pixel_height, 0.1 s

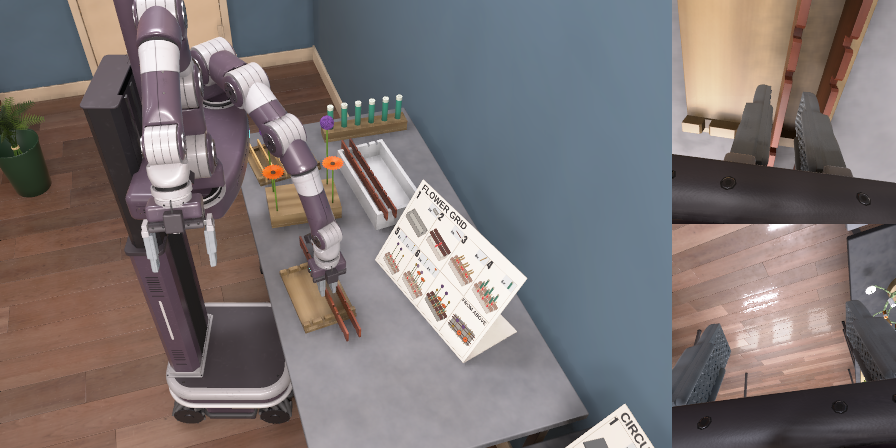R -281 868 735, 5 94 -35, 99 0 14, 94. L -26 1376 1062, -1 100 0, 93 1 38, 22. Base. Camera 1442, 0 72 69, 100 0 0

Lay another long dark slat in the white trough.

R183259574 L326291051500500500500 B500500500
